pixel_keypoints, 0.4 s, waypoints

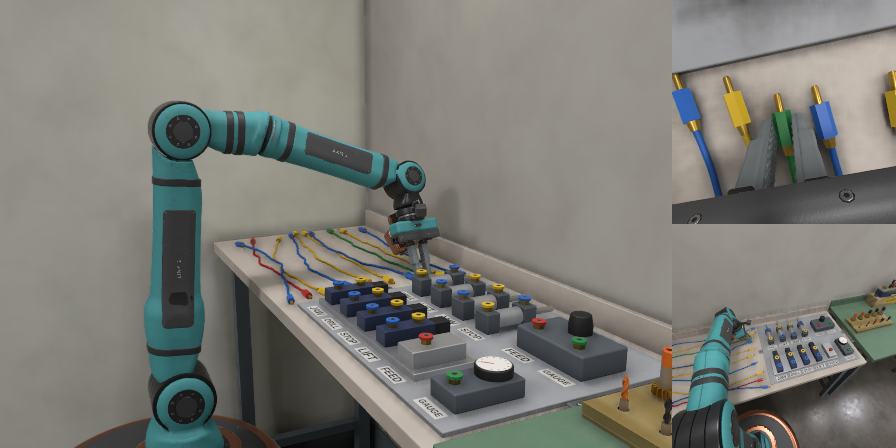R 206 111 1530, 18 97 -15, -91 11 -40, 15. Camera 453, -2 -98 -21

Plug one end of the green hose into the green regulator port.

R563471478578544478570546483
